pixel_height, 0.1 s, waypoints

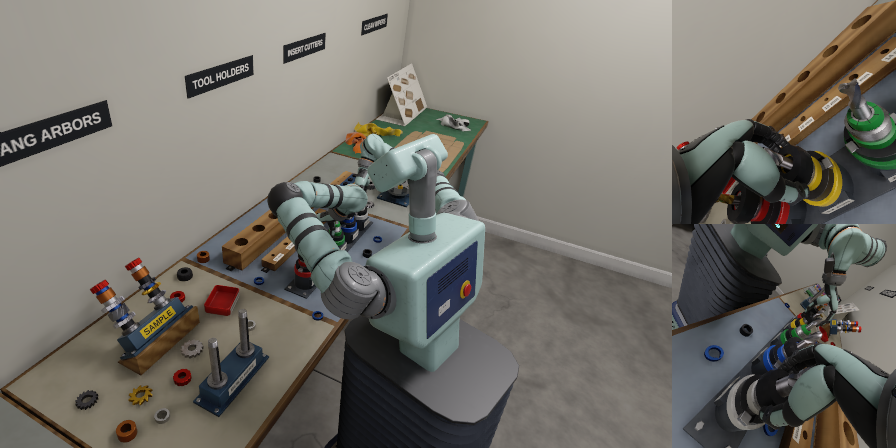R 143 872 1525, 0 100 0, -46 0 -89, 46, tips 13 10 105, 20 69 105, 6 69 105. L 3 871 1258, 0 100 0, 96 0 -29, 47, tips 13 -9 105, 20 -69 106, 5 -69 106. Base. Camera 1002, 3 55 84, 100 -6 0

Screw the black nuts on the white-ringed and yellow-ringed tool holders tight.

R359197130500532500485t500508500i500496500m500496500 L321236131500531500499t500497500i500501500m500502499 B500499500
